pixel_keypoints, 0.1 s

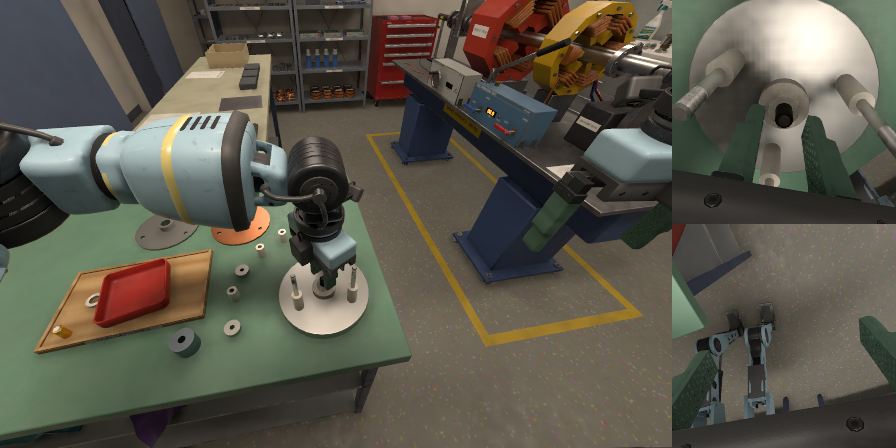R 292 16 292, 0 71 70, 100 -2 2, 110. L -23 90 446, 0 71 70, 62 55 -56, 30. Base. Camera 448, 0 -71 -70

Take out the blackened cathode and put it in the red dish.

L483512523495594519478566518 B500500500
